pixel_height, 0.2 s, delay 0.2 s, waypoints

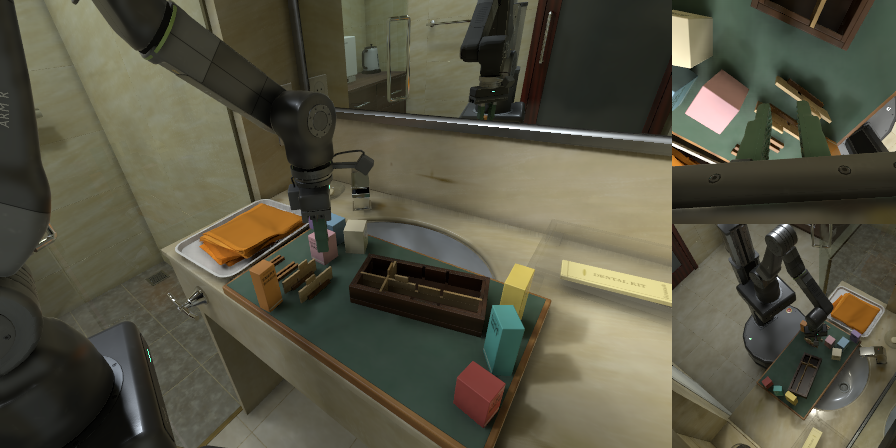R -58 342 508, 0 100 0, 4 0 -100, 22. Camera 463, -5 52 85, 100 10 0

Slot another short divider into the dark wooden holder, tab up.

R302240116500425500500
